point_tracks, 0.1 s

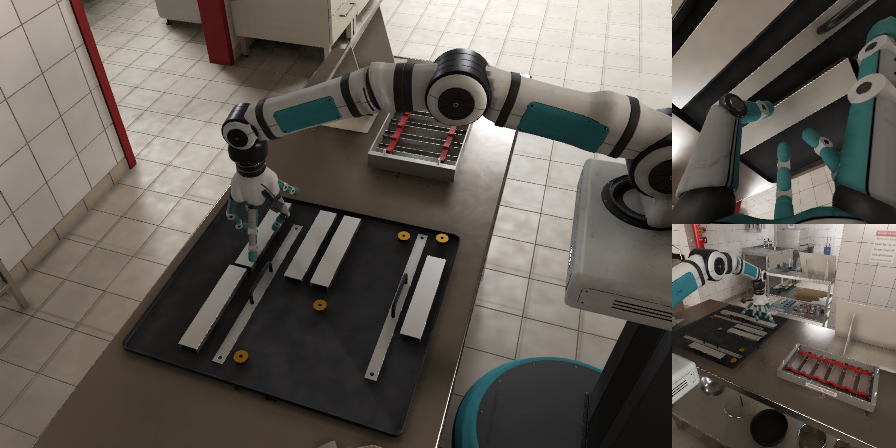R -163 -4 1293, 4 72 69, -94 -21 28, 50, tips 0 -33 147, 111 -36 130, 19 26 147, -19 27 147, -109 -35 133. Base. Camera 933, -4 -72 -69
0: (252.7, 178.9, 1.210)
1: (274.7, 224.6, 1.283)
2: (246.1, 217.8, 1.303)
3: (0.000, -0.033, 0.147)
4: (0.111, -0.036, 0.130)
5: (0.019, 0.026, 0.147)
6: (-0.019, 0.027, 0.147)
7: (-0.109, -0.035, 0.133)
base: (0.000, 0.000, 0.000)

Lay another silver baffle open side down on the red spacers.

0: (253.8, 183.7, 1.219)
1: (275.5, 228.8, 1.293)
2: (247.0, 222.0, 1.312)
4: (0.113, -0.037, 0.129)
5: (0.020, 0.026, 0.147)
7: (-0.113, -0.036, 0.129)
